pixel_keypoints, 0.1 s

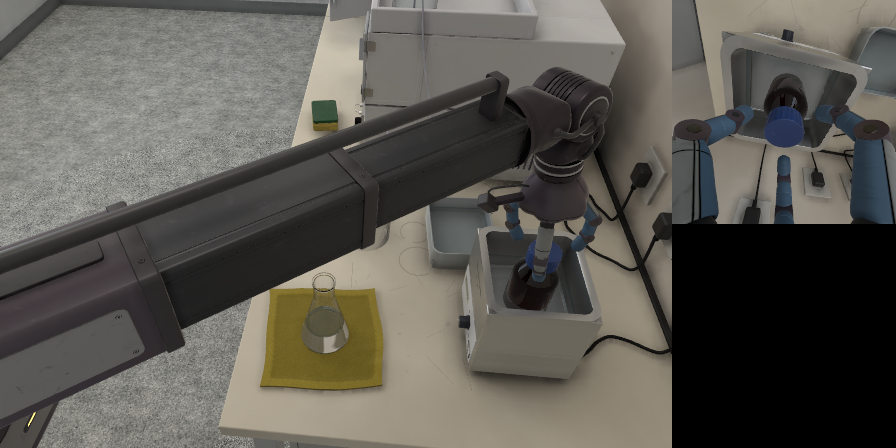R 307 37 787, 16 71 68, 40 -68 62, 80, tips 0 -47 146, 41 24 146, -42 24 147. Camera 804, 0 -70 -71

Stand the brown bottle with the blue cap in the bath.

R722420471706553475716484473t500500500i501500500m500500500
